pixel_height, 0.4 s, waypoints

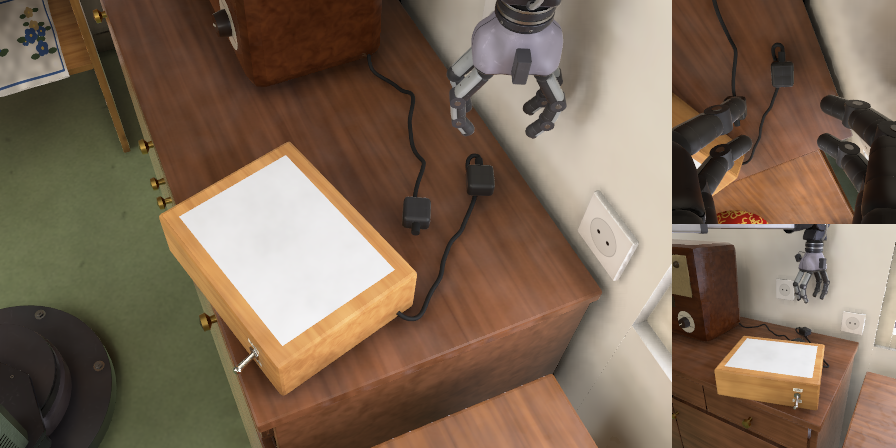R 186 680 630, 0 100 0, 100 0 -5, 60, tips 18 -38 147, 18 38 146, -18 37 146, -18 -37 146. Camera 854, -1 82 57, 100 1 0

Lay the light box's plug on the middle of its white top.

R486168075500500500501t500500501i500500500m500500500r500500500
